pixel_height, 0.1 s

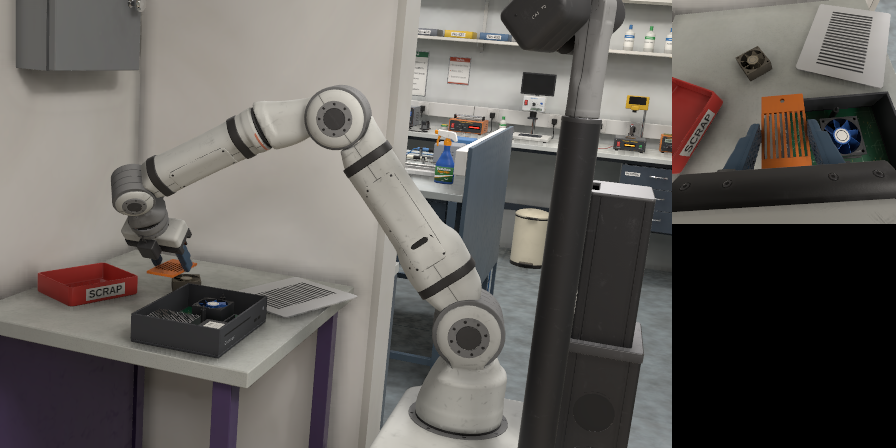R -279 428 1549, 19 72 67, 96 1 -29, 53. Camera 544, 2 21 98, 100 -8 0

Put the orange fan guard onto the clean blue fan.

R195264116500501499490
